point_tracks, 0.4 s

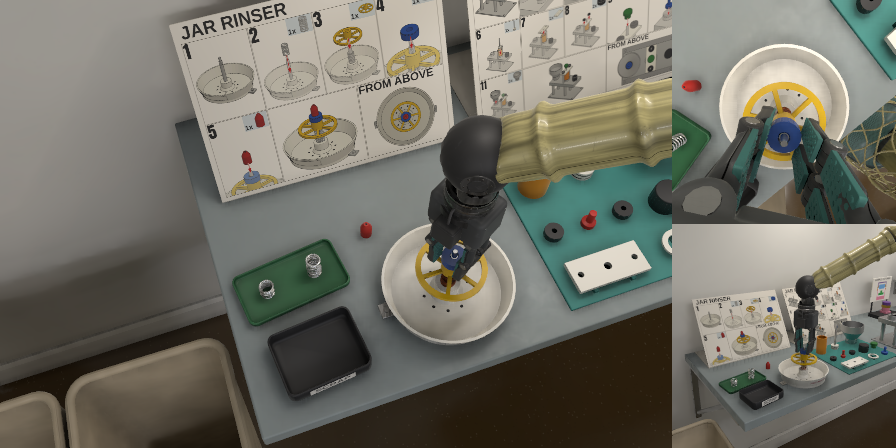R 165 39 949, 3 50 87, 73 58 -36, 31. Camera 975, -3 -50 -86
0: (465.6, 206.6, 0.845)
1: (439.7, 240.5, 0.958)
2: (468.8, 262.3, 0.940)

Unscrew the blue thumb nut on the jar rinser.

0: (465.8, 207.3, 0.846)
1: (437.9, 251.9, 0.951)
2: (470.8, 252.4, 0.949)
